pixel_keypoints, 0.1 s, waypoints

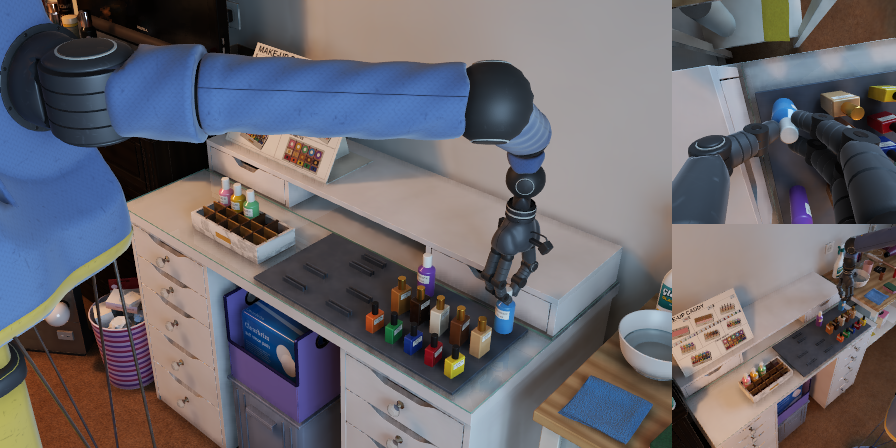R 367 140 1727, -2 87 50, -83 27 -49, 9, tips 0 -15 177, 15 17 179, -15 15 178. Base. Camera 1136, -1 -86 -51

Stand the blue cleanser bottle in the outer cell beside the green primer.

R663494497659566496653570498t500510496i500490496m500494497 B500500500
